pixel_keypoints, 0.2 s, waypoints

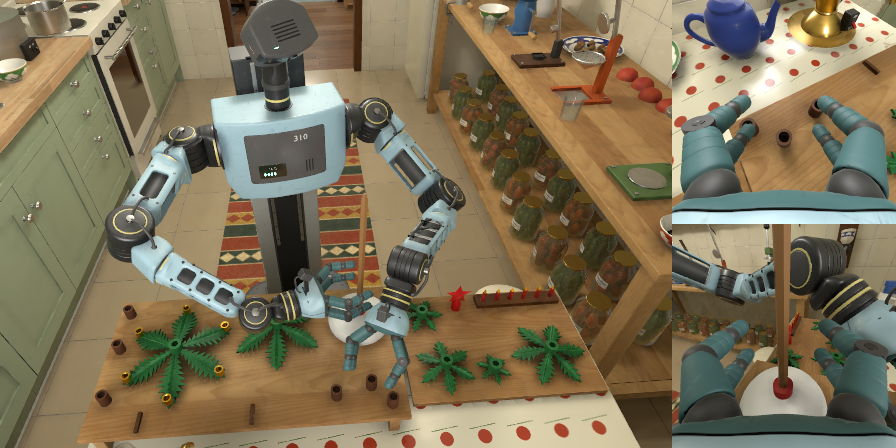R 45 130 978, 93 -24 27, 36 62 -70, 72, tips 19 -44 131, 19 44 131, -19 44 131, -19 -44 132. L 67 286 891, -35 93 -15, -90 -28 34, 69, tips 19 43 131, 19 -42 131, -19 -42 131, -19 42 131. Base. Camera 948, -2 -74 -67

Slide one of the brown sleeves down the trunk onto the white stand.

R467614500511567502530616498t500499500i500500500m500501500r500500500 L554631500514707499554732501t500500500i500500500m500500500r500500500 B500500500
